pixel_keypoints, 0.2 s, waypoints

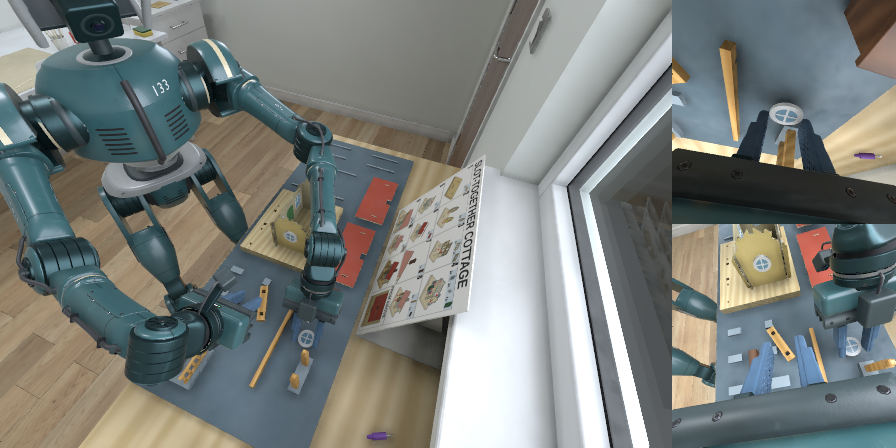R -167 143 564, 23 -4 97, 93 31 -21, 26. L -64 240 631, -20 92 34, 95 27 -17, 36. Base. Camera 679, 5 -65 -76

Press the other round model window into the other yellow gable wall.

R370646500 L480586462481668460459656460 B500500500
